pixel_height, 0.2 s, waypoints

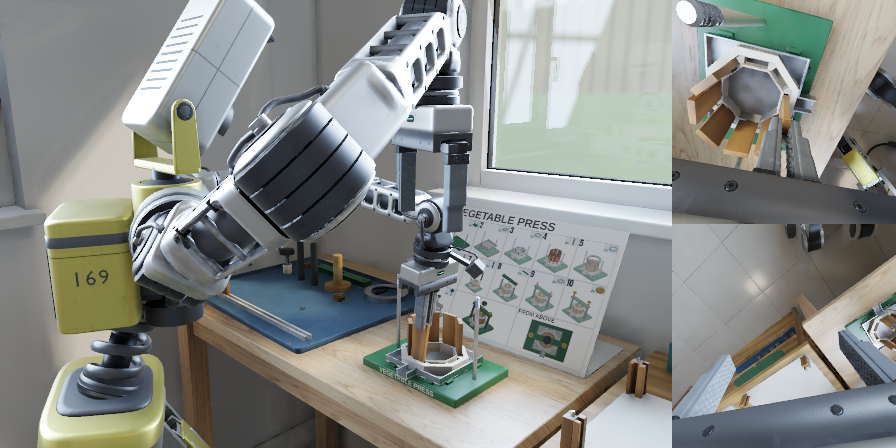R 106 131 639, 0 100 0, -29 0 96, 110. L 157 409 972, -8 99 10, -75 0 -66, 7. Base. Camera 535, 0 22 98, 100 2 0

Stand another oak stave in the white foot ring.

R427209404 L422323119497500497493 B500500500
